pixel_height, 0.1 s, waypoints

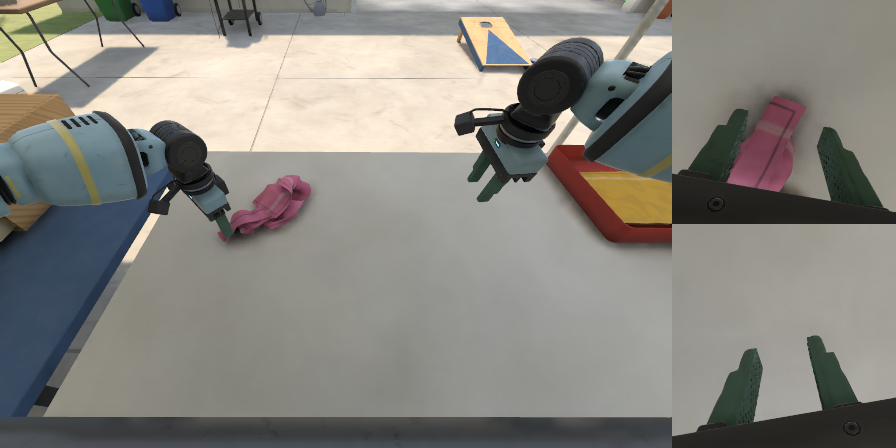R 275 344 383, -1 99 14, -10 -14 98, 38. L -269 473 398, 0 100 1, -71 0 70, 58. Base. Head 0 50. Camera 530, 0 77 64, 100 0 0

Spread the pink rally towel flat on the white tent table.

R479185186498500500500 L221229036500518500497 B500499500 E498500
